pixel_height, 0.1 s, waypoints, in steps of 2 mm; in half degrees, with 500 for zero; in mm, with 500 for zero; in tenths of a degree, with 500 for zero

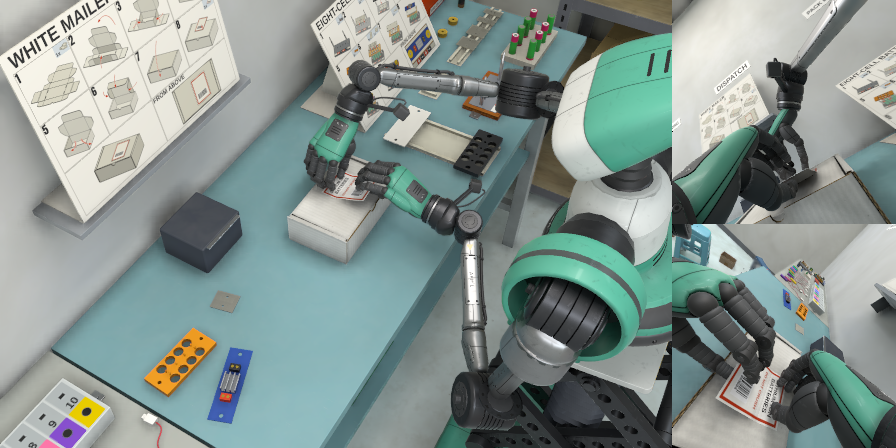R -10 1127 1115, -6 100 2, -56 -1 -83, 22, tips 16 28 124, 21 66 126, 4 66 126, -12 66 121, -27 68 109. L 62 1108 1086, -72 50 48, 45 86 -22, 25, tips 15 -26 124, 21 -67 125, 4 -66 125, -13 -67 122, -28 -69 109. Base. Camera 2062, -1 75 66, 100 1 0

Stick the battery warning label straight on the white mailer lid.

R335179465500500500501t500500500i500501501m500499499l500500500 L377185478500500500499t500500500i500500500m500500500r500500500l500500500 B500500500
